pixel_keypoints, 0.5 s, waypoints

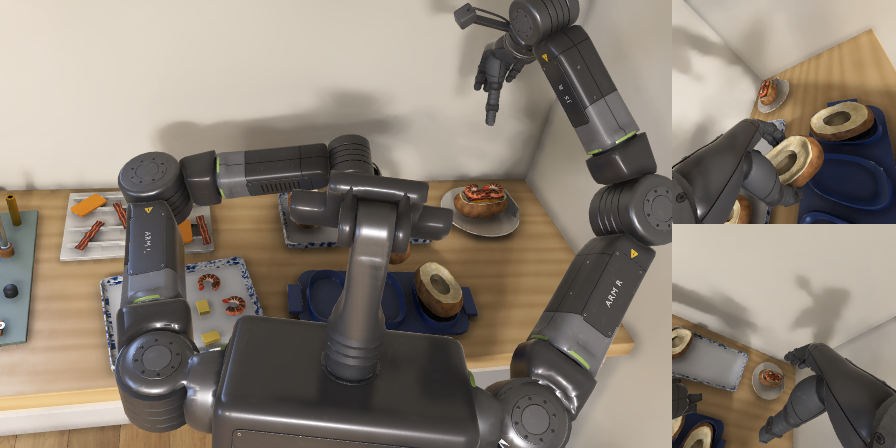R 251 -207 1091, -11 77 63, 5 -63 77, 96, tips 15 -12 123, 21 106 124, 4 106 125, -13 107 122, -28 104 102. L 88 24 1186, -11 76 64, -74 37 -56, 62, tips 15 -6 125, 24 -83 125, 6 -83 125, -10 -42 56, -22 -42 51. Base. Camera 1732, 11 -77 -63

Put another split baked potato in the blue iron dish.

R668213500653341500644291500 L561494489532575499566566479t500490500i499504501m500505499r500500500l501500500 B500500500
